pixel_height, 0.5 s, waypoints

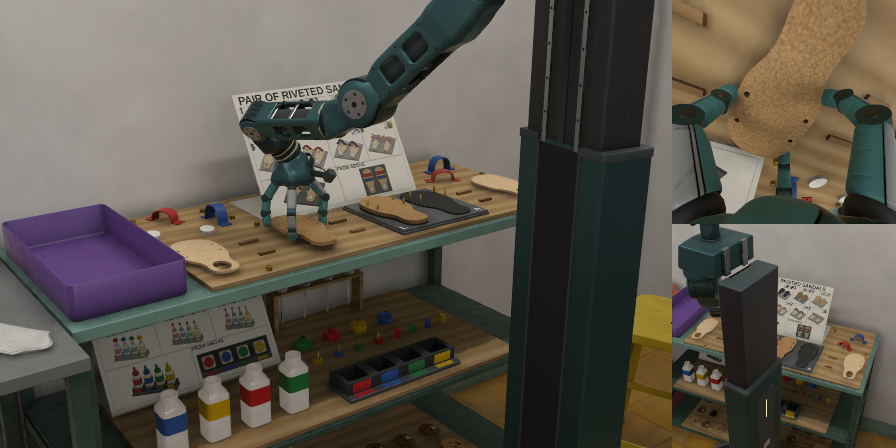R -95 600 1765, 0 100 0, -88 0 -48, 110, tips 0 -66 153, 47 27 152, -61 35 154. Base. Camera 636, 0 32 95, 100 1 0

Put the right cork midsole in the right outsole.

R323195086500500500485t500515500i493486499m504487501 B500500500
